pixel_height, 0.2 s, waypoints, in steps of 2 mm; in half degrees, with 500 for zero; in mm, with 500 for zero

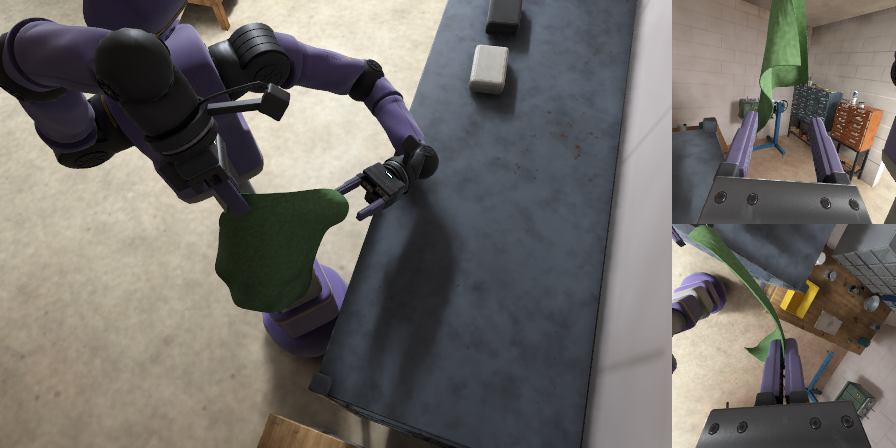R -162 447 243, 26 92 -28, 28 -35 -89, 2. L -44 668 351, -71 -34 -61, -65 0 76, 47. Camera 2189, -10 90 42, 99 11 0

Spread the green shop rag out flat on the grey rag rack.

R236201871500500500498 L350202760
